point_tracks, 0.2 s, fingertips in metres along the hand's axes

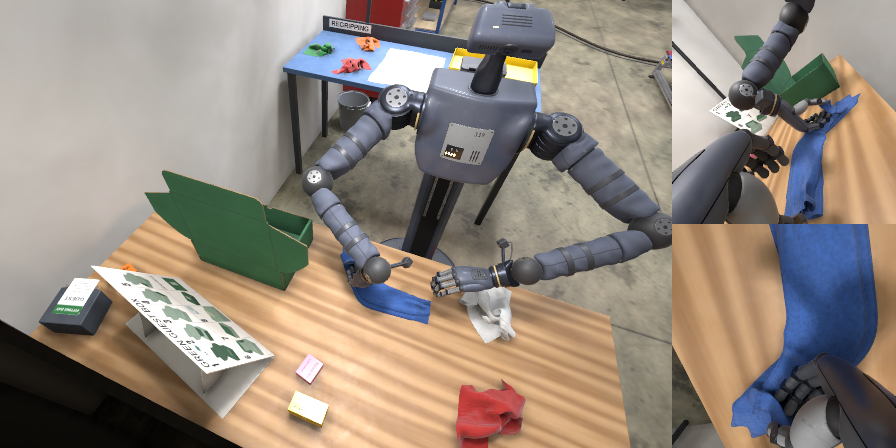R 78 128 1106, -28 -43 86, 8 88 47, 18, tips 15 28 124, 21 66 125, 4 56 123, -12 64 122, -28 65 109. L 322 188 989, -44 56 70, 89 32 31, 56, tips 15 -12 124, 21 -83 125, 4 -83 125, -13 -83 122, -28 -84 109. Base. Camera 962, 2 -65 -76
0: (372.1, 282.8, 1.004)
1: (358.2, 256.9, 1.097)
2: (358.7, 266.3, 1.115)
3 thumb: (0.015, 0.028, 0.124)
4 index: (0.021, 0.066, 0.125)
5 middle: (0.004, 0.056, 0.123)
6 ring: (-0.012, 0.064, 0.122)
7 little: (-0.028, 0.065, 0.109)
10: (473.1, 267.3, 0.905)
11: (453.5, 289.5, 1.001)
12: (433.2, 282.8, 0.977)
13 thumb: (0.015, -0.012, 0.124)
14 index: (0.021, -0.083, 0.125)
15 middle: (0.004, -0.083, 0.125)
16 ring: (-0.013, -0.083, 0.122)
17 little: (-0.028, -0.084, 0.109)
base: (0.000, 0.000, 0.000)

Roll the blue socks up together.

0: (371.9, 283.9, 1.007)
1: (358.0, 256.6, 1.098)
2: (358.7, 268.3, 1.121)
3 thumb: (0.015, 0.027, 0.124)
5 middle: (0.005, 0.075, 0.125)
6 ring: (-0.012, 0.067, 0.122)
7 little: (-0.028, 0.068, 0.109)
10: (473.0, 267.9, 0.905)
11: (453.4, 290.0, 1.001)
12: (433.0, 283.3, 0.977)
14 index: (0.021, -0.084, 0.125)
17 little: (-0.028, -0.085, 0.109)
